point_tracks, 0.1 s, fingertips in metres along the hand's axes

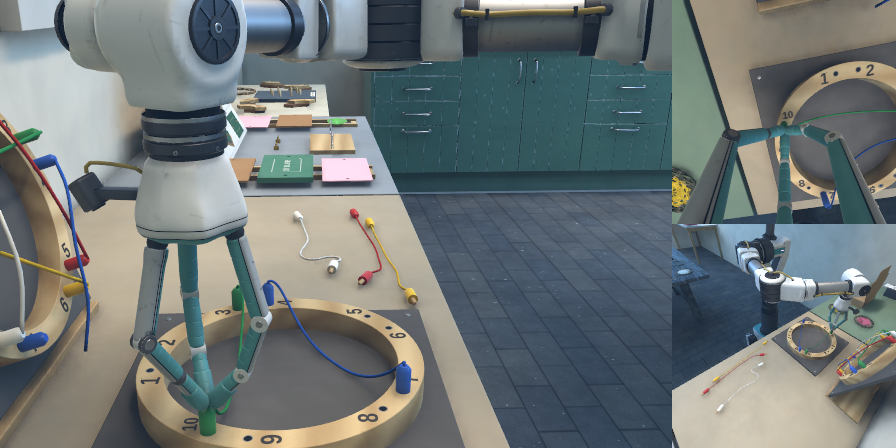R -108 140 544, 0 95 32, 62 -25 74, 0, tips 0 -5 200, 4 4 201, -4 4 201. Base. Camera 1145, 0 -95 -32
0: (194.0, 257.3, 0.506)
1: (195.2, 398.0, 0.537)
2: (213.8, 387.2, 0.552)
3 thumb: (0.000, -0.005, 0.200)
4 index: (0.004, 0.004, 0.201)
5 middle: (-0.004, 0.004, 0.201)
base: (0.000, 0.000, 0.000)

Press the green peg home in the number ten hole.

0: (194.5, 257.2, 0.506)
1: (189.2, 401.6, 0.532)
2: (220.2, 383.5, 0.557)
3 thumb: (0.000, -0.016, 0.200)
4 index: (0.013, 0.007, 0.200)
5 middle: (-0.013, 0.008, 0.200)
